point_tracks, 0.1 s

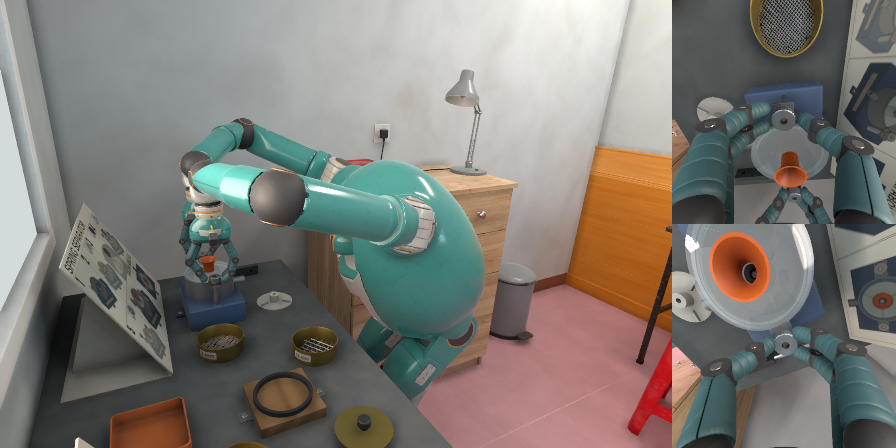R -351 76 1108, -2 94 33, -100 0 -8, 17, tips 0 -17 144, 12 16 145, -12 17 145. L -285 120 980, -2 95 33, -96 8 -28, 30, tips 0 24 145, 12 -23 146, -12 -23 146. Base. Camera 1348, 2 -95 -33
0: (198.7, 208.3, 1.069)
1: (209.6, 251.6, 1.110)
2: (195.4, 251.7, 1.107)
3: (0.000, -0.017, 0.144)
4: (0.012, 0.016, 0.145)
5: (-0.012, 0.017, 0.145)
10: (209.5, 225.9, 0.940)
11: (202.3, 275.4, 0.972)
12: (224.5, 273.0, 0.987)
13: (0.000, 0.024, 0.145)
14: (0.012, -0.023, 0.146)
15: (-0.012, -0.023, 0.146)
base: (0.000, 0.000, 0.000)

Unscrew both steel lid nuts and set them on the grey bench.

0: (198.6, 207.8, 1.070)
1: (206.6, 250.3, 1.115)
2: (198.1, 251.9, 1.104)
3: (0.000, 0.005, 0.133)
4: (0.012, 0.001, 0.139)
5: (-0.012, 0.000, 0.139)
10: (209.4, 225.7, 0.942)
11: (203.4, 272.9, 0.985)
12: (223.5, 275.0, 0.976)
15: (-0.012, -0.024, 0.146)
